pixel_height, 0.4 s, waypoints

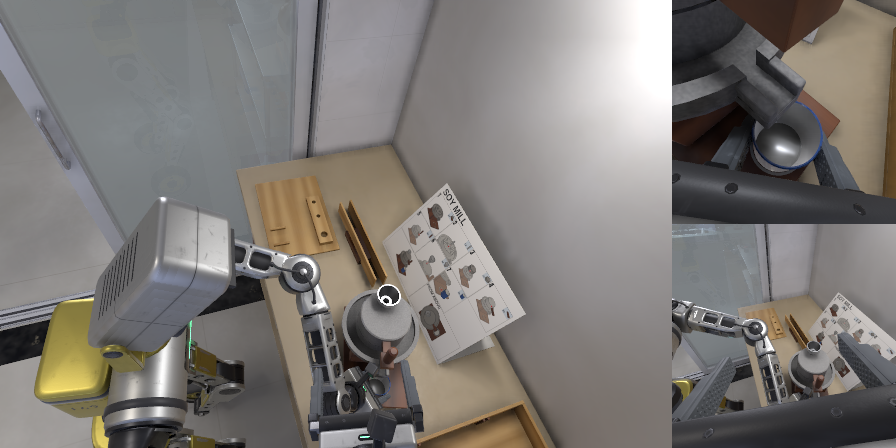R 101 594 163, 3 42 91, 97 -21 7, 110. L 231 1110 282, 63 69 37, 51 0 -86, 57. Base. Camera 1162, 9 81 57, 99 -11 0

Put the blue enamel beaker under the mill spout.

R361375568 L377385048500500500490 B500500500
